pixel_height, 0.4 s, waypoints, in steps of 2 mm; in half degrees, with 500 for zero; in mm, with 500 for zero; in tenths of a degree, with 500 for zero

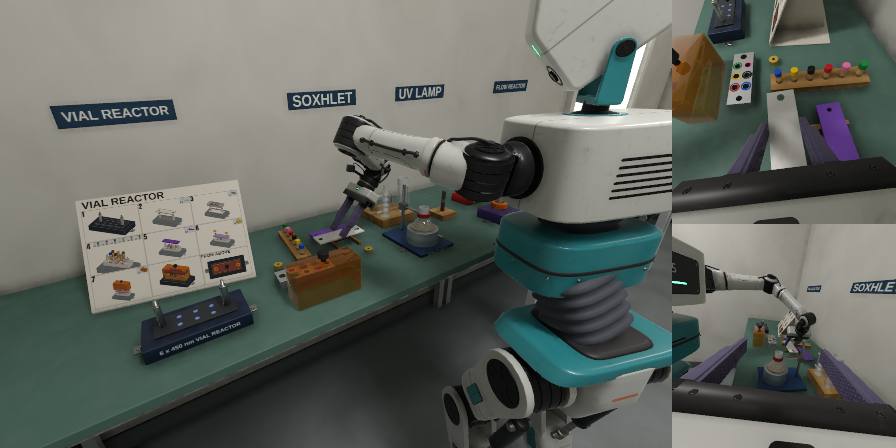R 520 247 1024, -96 7 -28, -28 -2 96, 128. L -11 444 945, -56 77 -31, -49 0 87, 55. Base. Camera 1331, -2 41 91, 100 5 0

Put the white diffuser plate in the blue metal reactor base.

R494159542 L305233465500500500490
